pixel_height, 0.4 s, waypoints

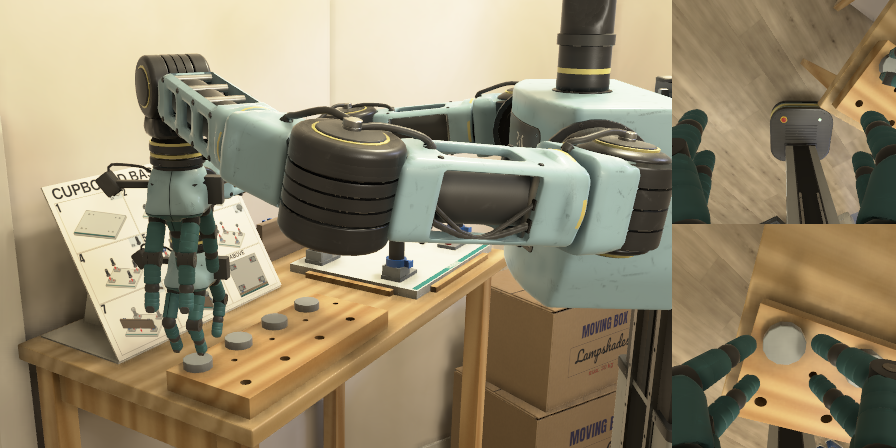R -200 463 1054, 1 100 0, 23 0 97, 40, tips 18 -28 131, 19 28 131, -19 29 131, -19 -28 131. L -173 305 850, 0 100 0, 6 0 100, 112, tips 19 66 131, 19 -66 131, -19 -66 131, -19 66 131. Base. Camera 512, 0 27 96, 100 0 0

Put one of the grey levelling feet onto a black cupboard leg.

R197356015500500501499t500500500i500501500m500500500r500500500 L183279207 B500500500
